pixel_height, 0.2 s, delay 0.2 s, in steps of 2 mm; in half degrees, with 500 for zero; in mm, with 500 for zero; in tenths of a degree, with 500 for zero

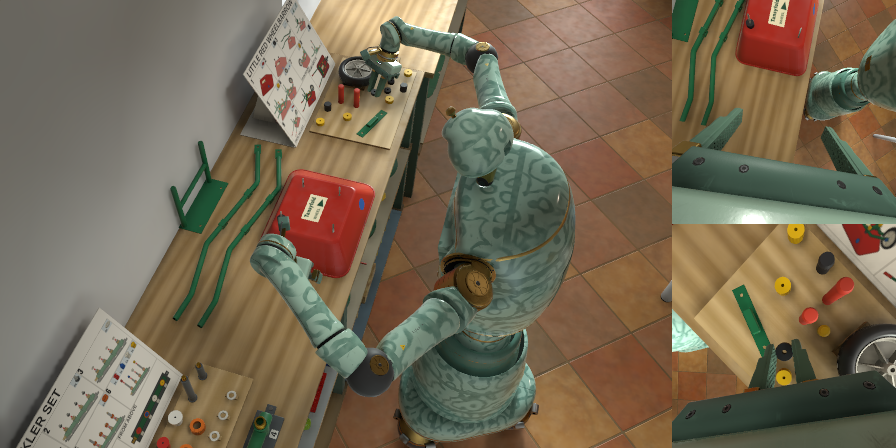R 128 1489 1637, -25 94 -21, -66 -1 75, 22. L -95 1283 812, 13 90 41, 95 0 -30, 110. Base. Camera 2391, 0 80 59, 100 0 0

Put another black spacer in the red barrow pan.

R383106467503473497478 L292271554
